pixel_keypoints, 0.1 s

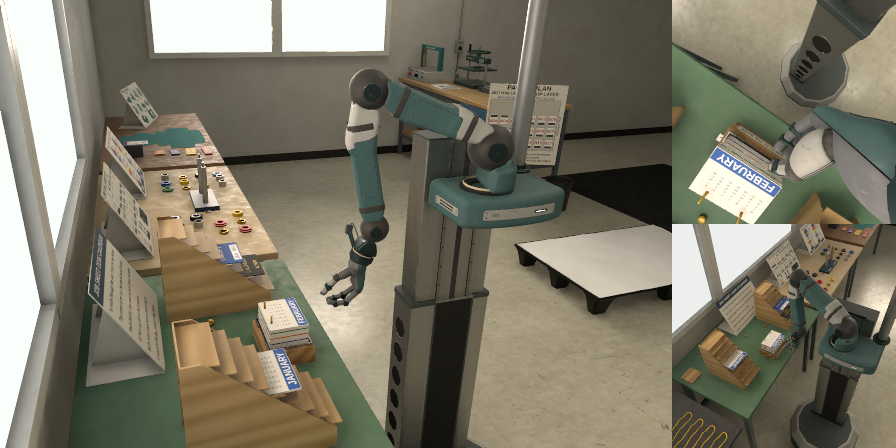R -21 197 1540, -85 53 6, 49 74 46, 14, tips 15 32 125, 21 61 126, 5 61 125. Base. Camera 1750, 2 -92 -38

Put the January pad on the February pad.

R528571499488598499495611499t500500500i500500499m500500500 B537500500
